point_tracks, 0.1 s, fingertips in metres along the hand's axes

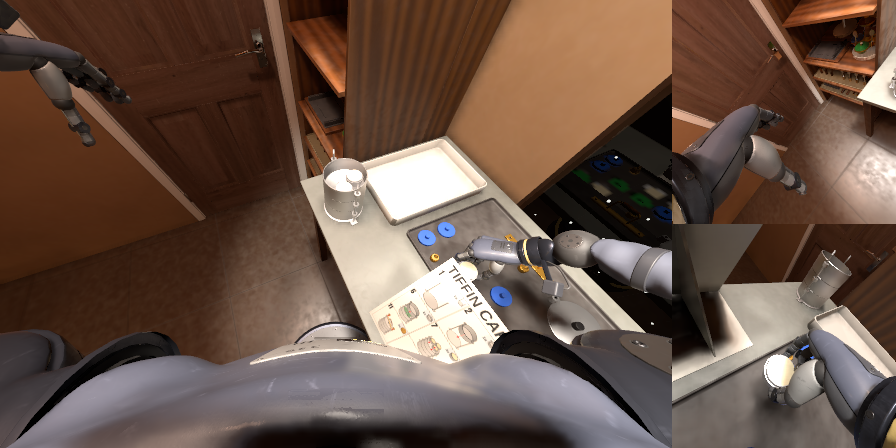R 360 126 615, -9 61 79, -83 -49 28, 33, tips 15 13 124, 15 78 125, 6 43 65, -10 40 59, -21 40 52. L -403 -188 391, 0 51 86, 1 86 -51, 96, tips 15 12 123, 21 -106 124, 4 -106 125, -13 -107 122, -28 -104 102. Base. Camera 1485, 0 -51 -86
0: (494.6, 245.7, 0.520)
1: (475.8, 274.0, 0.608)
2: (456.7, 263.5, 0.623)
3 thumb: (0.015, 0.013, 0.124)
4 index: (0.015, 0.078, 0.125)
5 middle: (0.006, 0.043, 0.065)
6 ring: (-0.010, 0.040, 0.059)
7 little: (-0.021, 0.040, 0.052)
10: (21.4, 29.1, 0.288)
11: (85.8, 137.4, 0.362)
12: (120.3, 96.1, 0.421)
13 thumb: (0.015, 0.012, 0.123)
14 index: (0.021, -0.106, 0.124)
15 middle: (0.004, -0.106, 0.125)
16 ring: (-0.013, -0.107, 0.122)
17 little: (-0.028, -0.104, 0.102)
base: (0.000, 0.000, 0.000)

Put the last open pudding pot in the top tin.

0: (494.8, 228.1, 0.494)
1: (471.9, 259.2, 0.583)
2: (457.9, 251.1, 0.594)
3 thumb: (0.016, 0.025, 0.123)
4 index: (0.016, 0.065, 0.123)
5 middle: (0.006, 0.043, 0.064)
6 ring: (-0.010, 0.041, 0.057)
7 little: (-0.021, 0.041, 0.051)
10: (21.4, 29.3, 0.288)
11: (85.8, 137.4, 0.362)
12: (120.2, 96.1, 0.421)
